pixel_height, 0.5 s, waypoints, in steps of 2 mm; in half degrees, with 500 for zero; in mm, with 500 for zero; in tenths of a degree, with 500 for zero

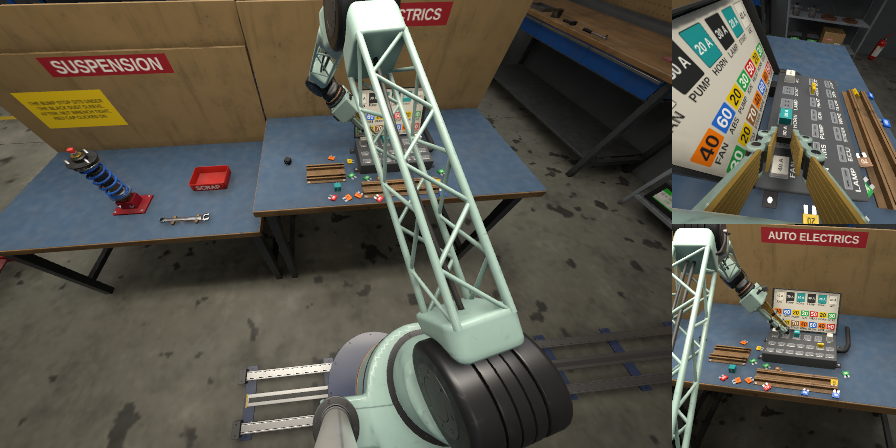R 168 634 958, 68 73 7, 9 0 -100, 26. Base. Camera 1585, 0 82 57, 100 0 0

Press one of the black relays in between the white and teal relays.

R370136469500501501490
